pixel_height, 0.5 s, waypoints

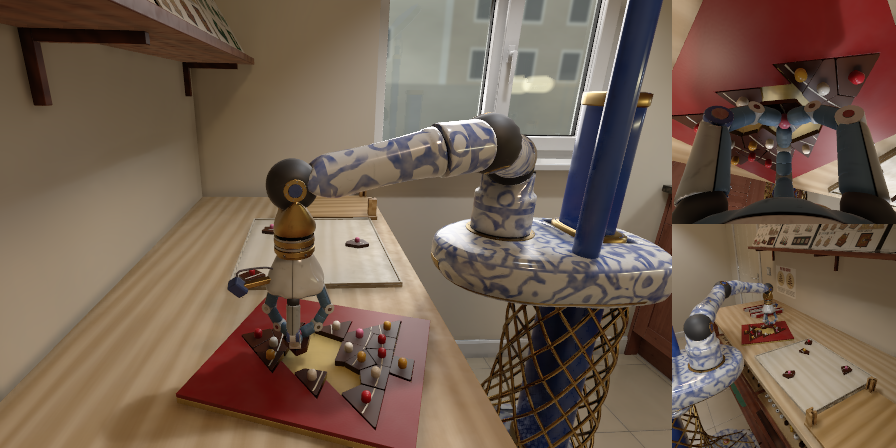R -55 380 548, 2 100 0, 0 0 100, 9, tips 0 -12 132, 12 6 132, -11 6 131. Base. Camera 435, 1 32 95, 100 -2 0

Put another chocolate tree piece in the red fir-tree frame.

R296341051499500500491t500503498i495497497m503498498 B500500500
